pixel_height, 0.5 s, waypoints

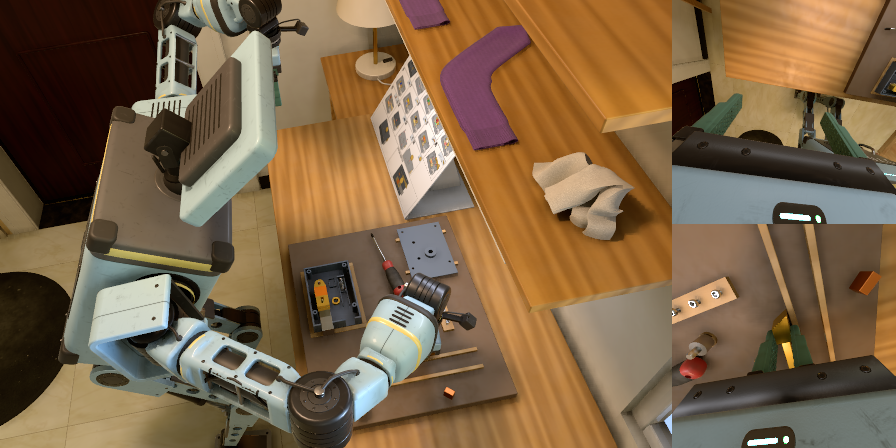R 105 1104 539, 0 100 -1, 6 -1 -100, 19. L -208 828 1111, 0 100 0, 13 0 -99, 110. Base. Camera 1152, -6 78 63, 100 7 0

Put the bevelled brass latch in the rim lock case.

R403329093500541499490 L274085324 B500500500
